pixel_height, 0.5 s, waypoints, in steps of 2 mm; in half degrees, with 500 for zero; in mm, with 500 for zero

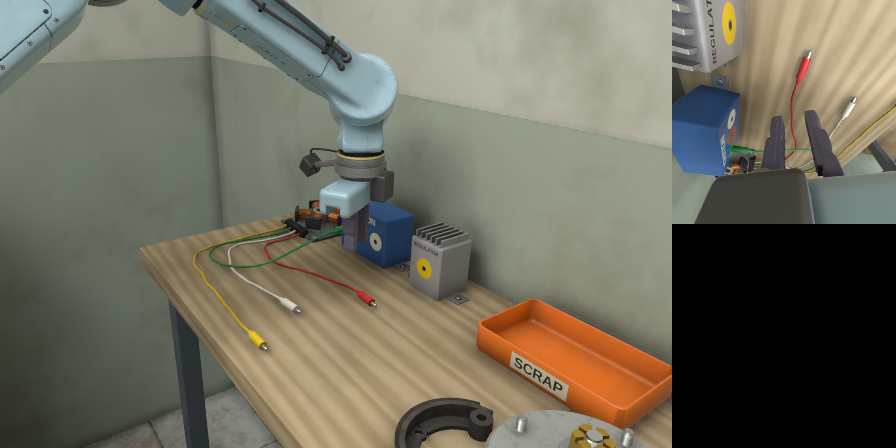R 36 297 687, 1 100 0, -47 0 -88, 21. Camera 1230, 0 38 93, 100 -1 0

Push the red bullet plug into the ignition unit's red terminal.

R369263453500558500500
